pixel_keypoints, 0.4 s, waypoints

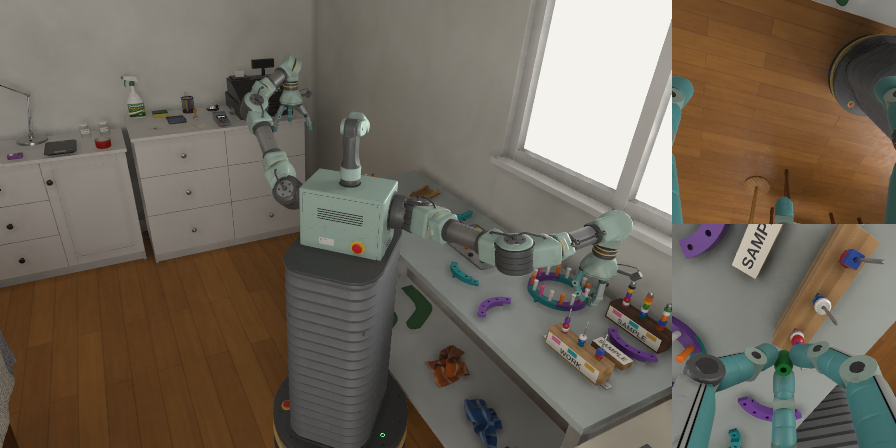R 718 212 1400, -2 87 49, -91 19 -37, 11, tips 0 -14 147, 12 7 146, -12 7 147. L -185 -414 2057, -2 87 49, 94 18 -29, 142, tips 0 82 147, 71 -41 147, -71 -41 147. Base. Camera 1044, 2 -87 -49

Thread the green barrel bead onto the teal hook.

R765576471756629470751631473t500503499i496497498m504498498 L454308500 B500500500
